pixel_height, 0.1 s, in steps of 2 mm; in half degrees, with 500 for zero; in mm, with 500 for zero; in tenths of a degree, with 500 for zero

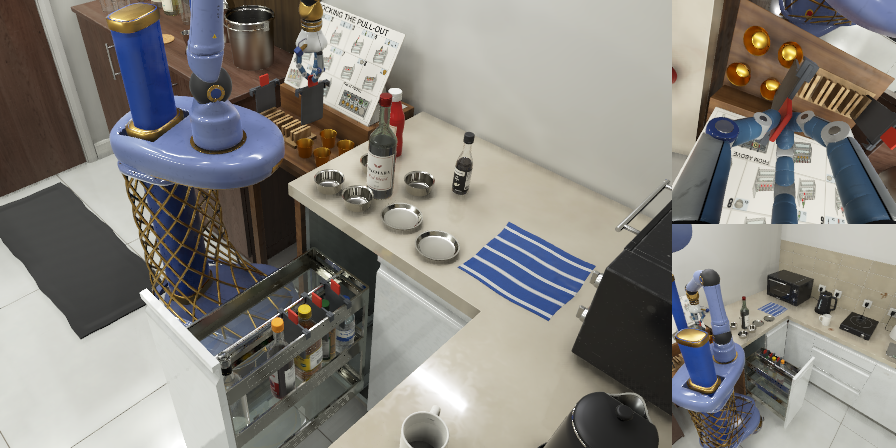R -67 806 1643, -1 100 1, -61 -1 79, 2, tips 0 -12 146, 5 4 146, -6 5 145. Base. Camera 1480, 0 65 76, 100 -1 0

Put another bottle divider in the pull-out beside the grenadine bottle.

R323079342499504499498t500513493i487491490m514491490 B500500500
